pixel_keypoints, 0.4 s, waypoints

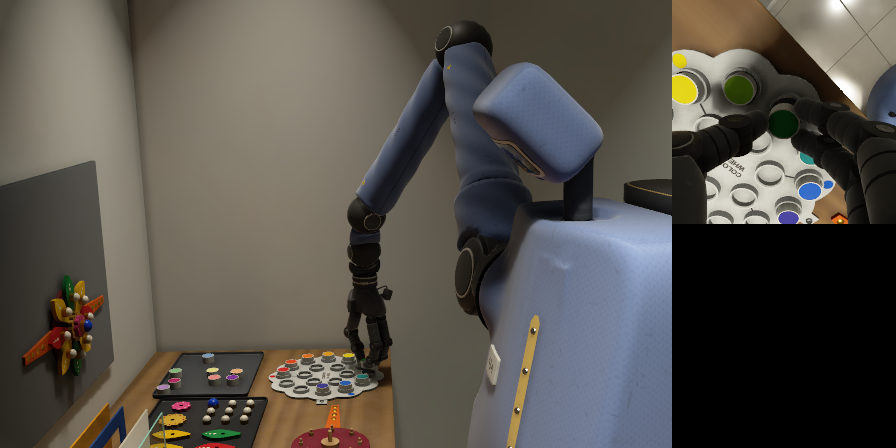R 75 321 1840, 3 98 19, 61 13 -78, 20, tips 0 -25 176, 15 18 178, -15 18 177. Base. Camera 707, -4 -98 -18

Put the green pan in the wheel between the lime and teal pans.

R529626500527694497533699503t500506497i500494498m500495498 B500500500
